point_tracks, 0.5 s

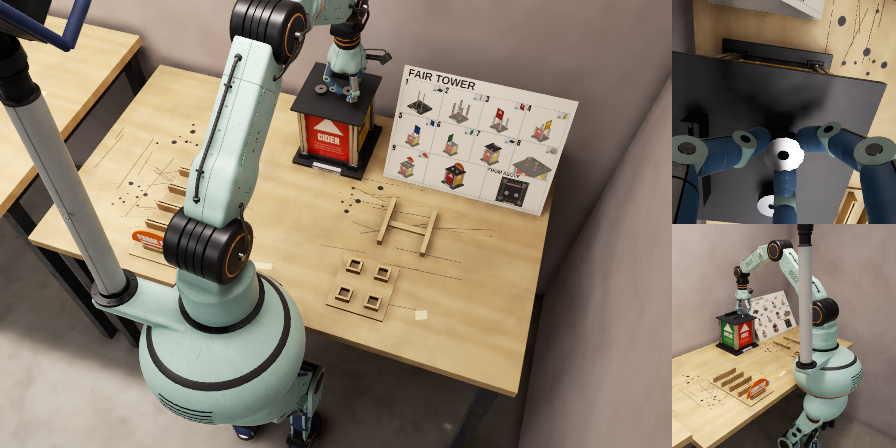R 29 -327 1461, 2 57 82, -66 63 -41, 22, tips 0 -20 144, 17 9 144, -16 10 144. Base. Camera 1252, -2 -57 -82
0: (346.5, 51.5, 1.362)
1: (352.4, 86.0, 1.470)
2: (341.3, 95.2, 1.452)
3: (0.000, -0.020, 0.144)
4: (0.017, 0.009, 0.144)
5: (-0.016, 0.010, 0.144)
base: (0.000, 0.000, 0.000)

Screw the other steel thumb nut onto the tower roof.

0: (346.4, 52.8, 1.365)
1: (350.3, 88.8, 1.470)
2: (343.1, 94.7, 1.458)
3: (0.000, 0.007, 0.127)
4: (-0.016, -0.010, 0.116)
5: (0.016, -0.010, 0.117)
